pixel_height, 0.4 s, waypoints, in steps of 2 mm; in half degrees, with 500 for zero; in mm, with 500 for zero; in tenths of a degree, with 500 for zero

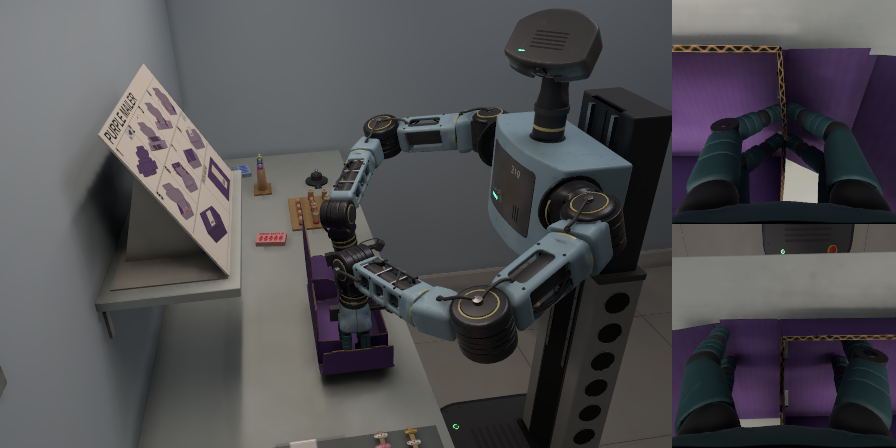R 20 839 1159, 17 99 2, 13 0 -99, 112, tips 19 -65 132, 19 65 131, -19 65 132, -19 -65 131. L 8 831 929, -2 100 0, 13 0 -99, 0, tips 19 8 131, 19 -7 126, -19 -7 127, -19 7 127. Base. Camera 1620, -2 49 87, 100 4 0

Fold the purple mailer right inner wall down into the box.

R354286396500500504490t499511500i500489500m500489500r500509499 L353352393500500499500t500496499i500510495m500512494r500488494 B500500500
